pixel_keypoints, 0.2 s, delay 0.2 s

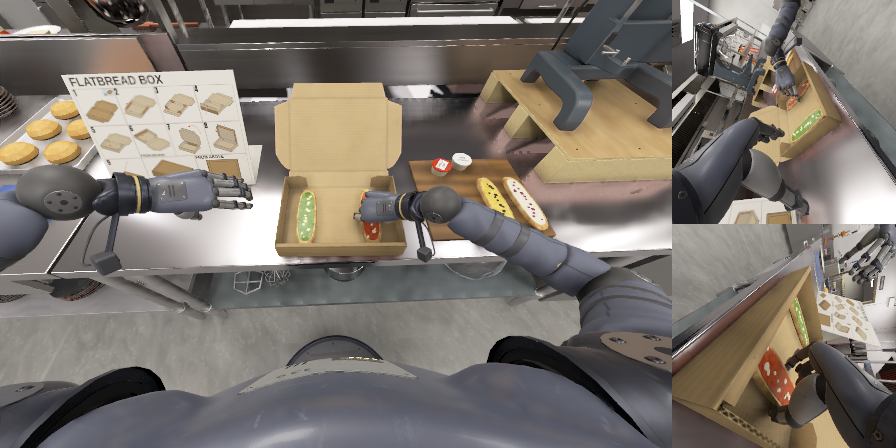R 96 -25 639, -1 -2 100, -100 0 -1, 36, tips 13 12 124, 15 81 125, 6 45 63, -10 43 56, -22 42 51. L -242 -31 488, 7 11 99, -97 25 4, 96, tips 15 12 123, 21 -101 126, 4 -106 126, -13 -107 121, -28 -104 102. Base. Head -4 57. Camera 538, 0 -55 -84

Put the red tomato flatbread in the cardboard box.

R541483503545485502521486503t501492500i501509500m500499503r500499502l500499501 L345457501t500500500i500496499m500500500r500500500l500500500 B500500500
